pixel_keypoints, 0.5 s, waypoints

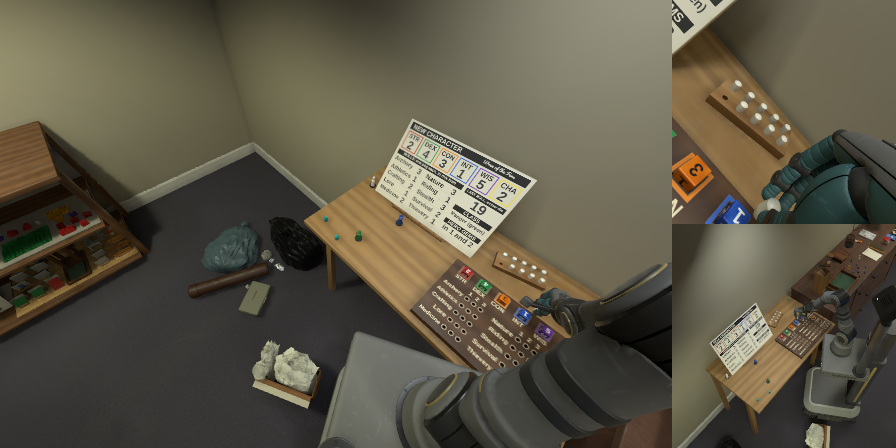R 513 215 640, 2 59 80, 71 -58 41, 6, tips 13 28 104, 20 47 106, 5 47 105. Base. Camera 1483, 0 -61 -80

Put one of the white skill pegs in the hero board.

R743670447704692457706682455t501506498i499496499m501498500 B500500500
